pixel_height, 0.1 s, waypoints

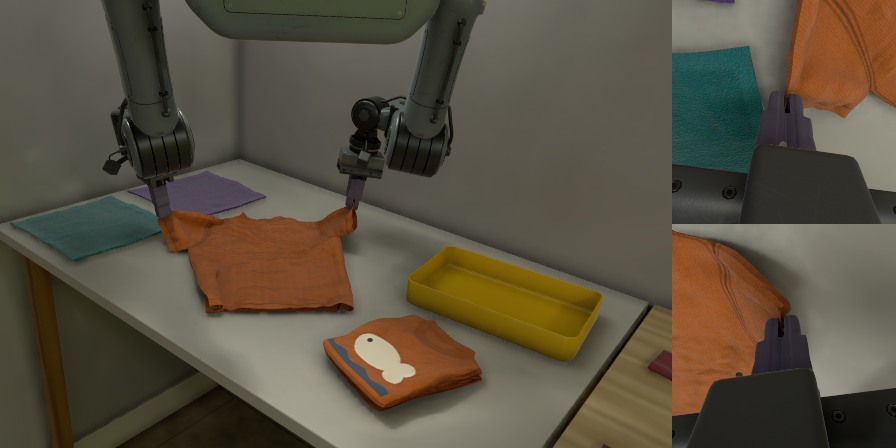R 69 527 1323, -13 99 -2, 98 13 14, 3. L -344 549 1267, 17 98 2, 58 -8 -81, 2. Base. Camera 612, 2 40 92, 100 -6 0

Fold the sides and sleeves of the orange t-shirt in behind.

R336191112501500492498 L162210063500498501503 B500500500
